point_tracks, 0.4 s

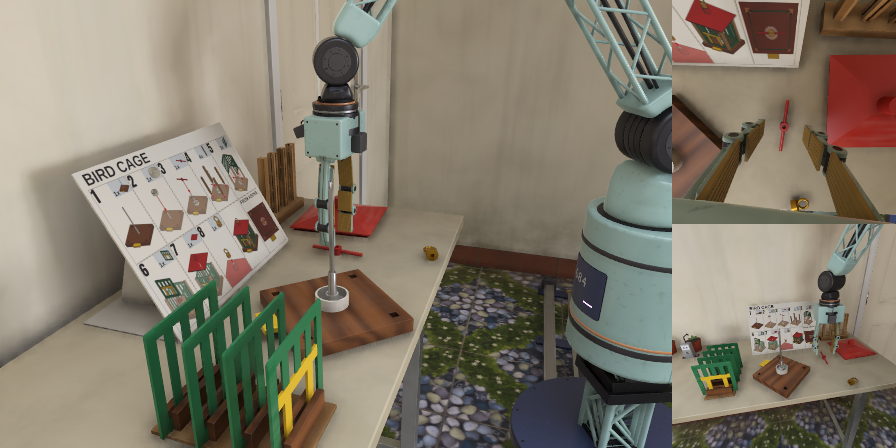R 1 8 1107, 1 93 37, 43 -34 84, 76. Base. Camera 475, -1 -93 -37
0: (335.1, 171.9, 1.063)
1: (325.4, 234.9, 1.067)
2: (345.0, 219.3, 1.148)
base: (0.000, 0.000, 0.000)

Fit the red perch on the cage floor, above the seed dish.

0: (335.2, 186.7, 1.075)
1: (329.7, 245.5, 1.095)
2: (341.4, 235.6, 1.143)
